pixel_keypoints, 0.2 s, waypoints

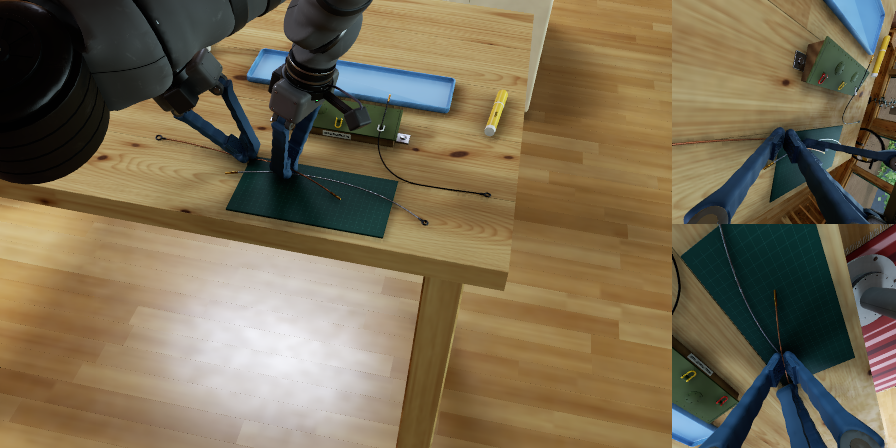R -75 -85 1283, -23 67 70, -51 53 -68, 0. L -130 -109 1311, 57 65 50, 80 -33 -49, 0. Camera 1582, 5 -76 -64

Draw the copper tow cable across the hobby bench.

R465315500452405501443417498 L359302500417387500407394500
